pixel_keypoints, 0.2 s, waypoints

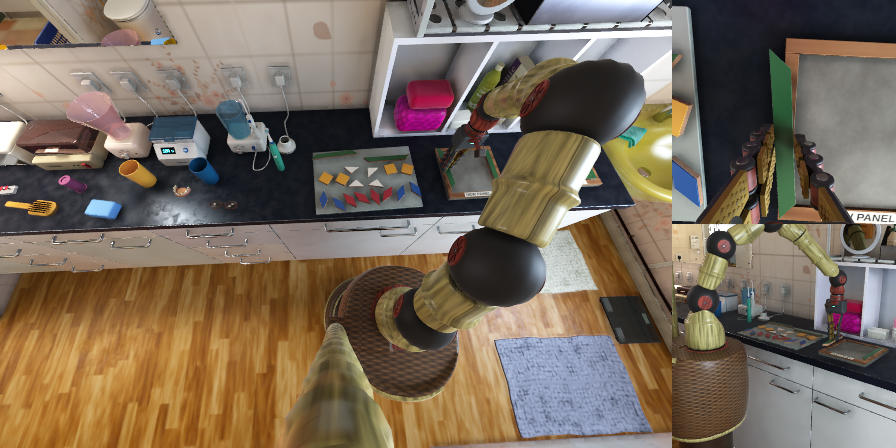R 448 -238 894, -1 36 93, 99 -14 6, 20. Camera 812, 0 -36 -93

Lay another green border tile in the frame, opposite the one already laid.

R633379502612411502619411500
